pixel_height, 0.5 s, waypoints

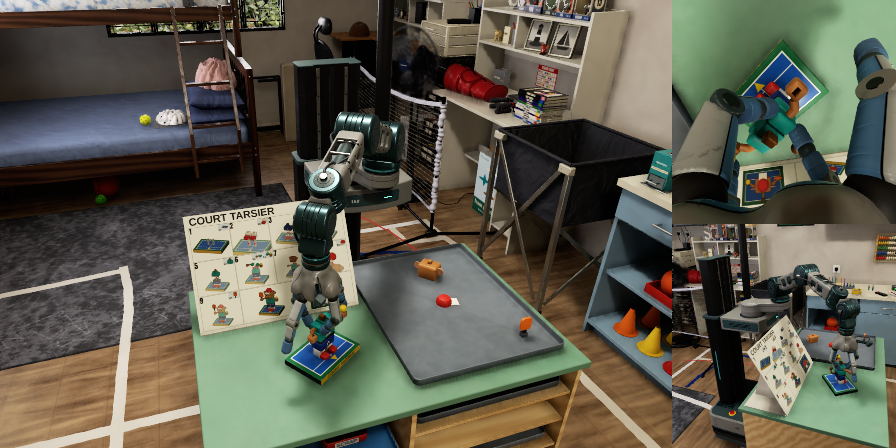R -46 726 877, -1 100 -2, -79 0 61, 23, tips 0 -21 157, 97 0 156, 0 21 157, -98 0 155. Base. Camera 839, 0 47 88, 100 0 0

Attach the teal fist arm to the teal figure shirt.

R320308144492496501538t500481500i516500491m500520500r483500490 B500500500
